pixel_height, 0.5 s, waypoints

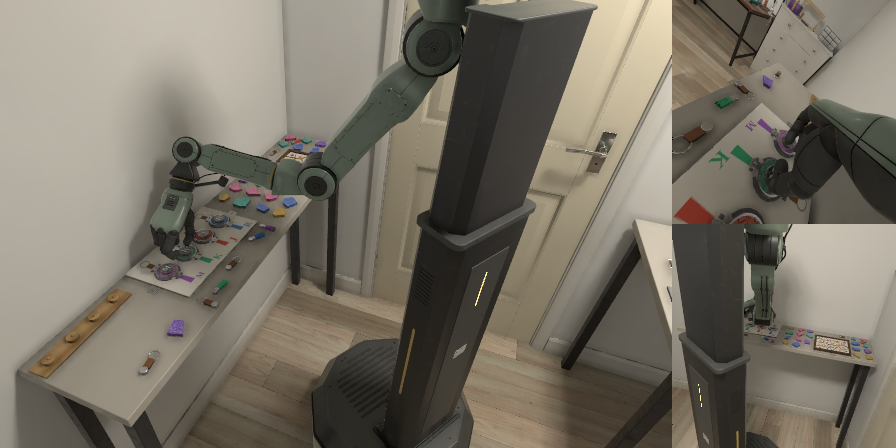R -389 744 847, -5 100 -2, -28 -3 -96, 16, tips 22 31 129, 23 81 130, 8 52 90, -13 48 80. Base. Camera 787, 2 60 80, 100 -3 0

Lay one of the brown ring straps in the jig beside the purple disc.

R174277039503557507494t500503499i501494500m500500499r500500499
